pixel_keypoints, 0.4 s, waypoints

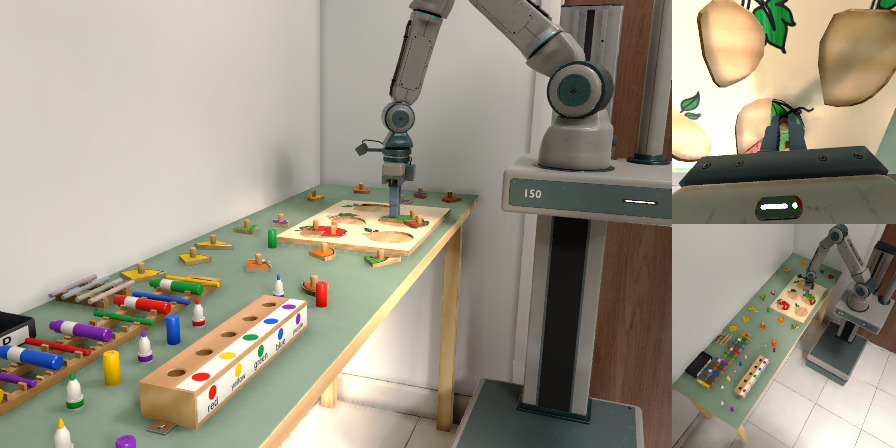R 142 -32 1551, -1 97 24, 27 -22 94, 11. Base. Camera 369, 1 -97 -24

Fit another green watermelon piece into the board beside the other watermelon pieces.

R559406500555483494559476506 B500500500
